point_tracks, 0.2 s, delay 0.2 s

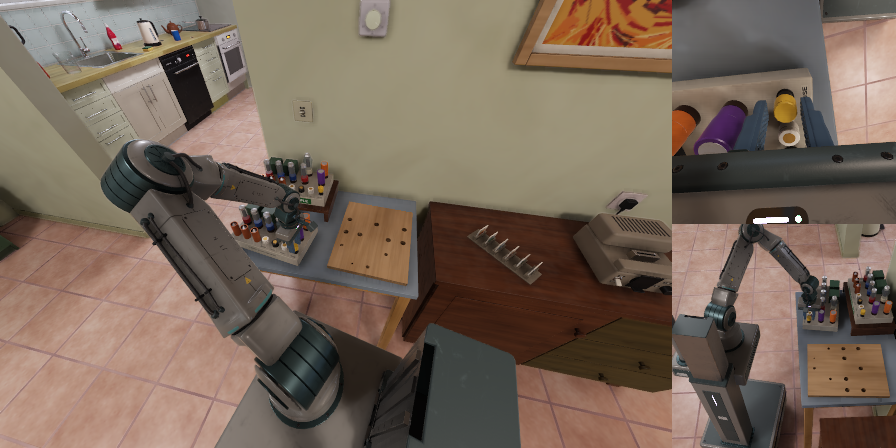R -148 77 869, 0 68 73, -37 68 -63, 32. Base. Head -67 47. Camera 772, 0 -68 -73
0: (289.0, 221.6, 0.782)
1: (297.2, 239.2, 0.886)
2: (290.2, 249.9, 0.853)
base: (0.000, 0.000, 0.000)
head: (-1.161, 0.820)

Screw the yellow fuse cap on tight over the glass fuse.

0: (288.9, 221.4, 0.781)
1: (290.7, 239.6, 0.884)
2: (296.9, 249.4, 0.854)
head: (-1.160, 0.820)
